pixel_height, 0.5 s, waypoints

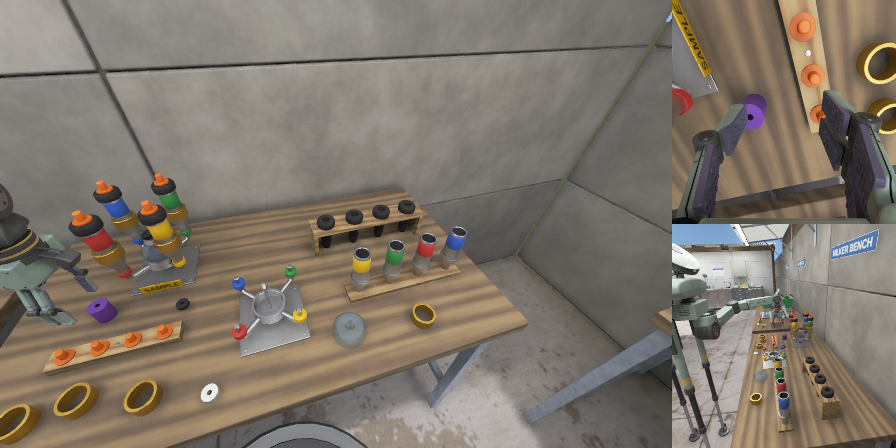R -534 458 301, 1 100 0, 1 0 -100, 66. Base. Head -17 40. Camera 598, 0 64 77, 100 0 0

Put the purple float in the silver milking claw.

R089298072500468501500 B500500500
